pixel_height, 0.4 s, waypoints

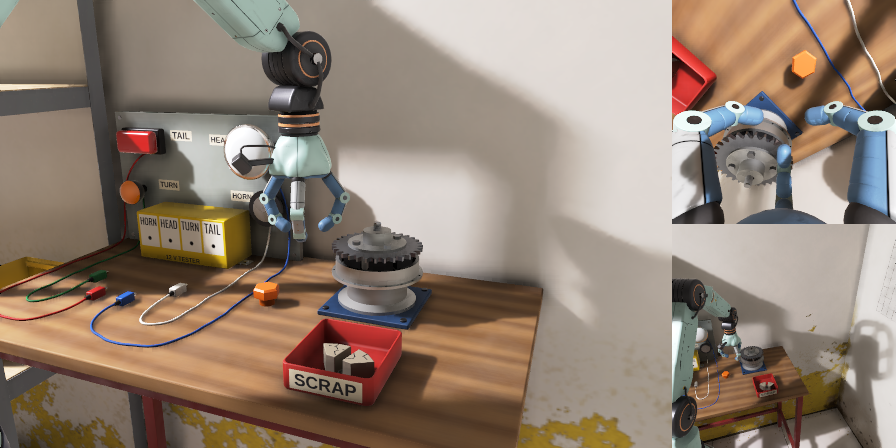R -52 250 817, 1 100 -1, 5 1 100, 51, tips 0 -33 134, 29 17 134, -29 17 134. Camera 365, 0 28 96, 100 1 0

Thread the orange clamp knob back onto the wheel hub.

R266258074500449501501t500500500i501501500m500500500
